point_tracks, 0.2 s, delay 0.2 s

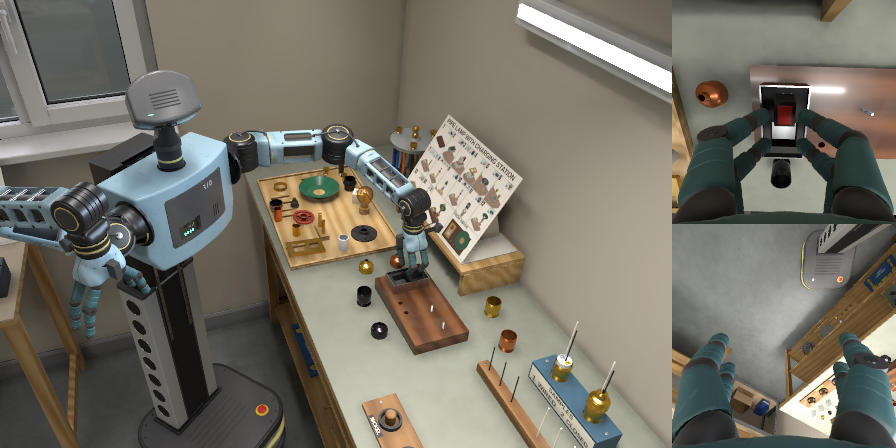R -419 151 1057, 0 80 60, 52 -51 69, 112, tips 19 -66 131, 19 66 131, -19 66 131, -19 -66 131. L 219 118 1638, 5 79 62, 35 56 -75, 29, tips 19 22 131, 19 -23 131, -19 -22 131, -19 22 131. Base. Camera 1175, 0 -80 -59
0: (94.7, 254.4, 0.985)
1: (81.7, 326.2, 1.011)
2: (137.4, 283.3, 1.102)
3: (0.019, -0.066, 0.131)
4: (0.019, 0.066, 0.131)
5: (-0.019, 0.066, 0.131)
6: (-0.019, -0.066, 0.131)
10: (412.0, 231.7, 1.564)
11: (414.5, 269.2, 1.619)
12: (407.0, 258.8, 1.656)
13: (0.019, 0.022, 0.131)
14: (0.019, -0.023, 0.131)
15: (-0.019, -0.022, 0.131)
16: (-0.019, 0.022, 0.131)
base: (0.000, 0.000, 0.000)

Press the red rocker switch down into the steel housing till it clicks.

10: (412.0, 231.6, 1.564)
11: (413.9, 268.1, 1.623)
12: (407.7, 259.5, 1.653)
13: (0.019, 0.018, 0.131)
14: (0.019, -0.018, 0.131)
15: (-0.019, -0.017, 0.131)
16: (-0.019, 0.018, 0.131)
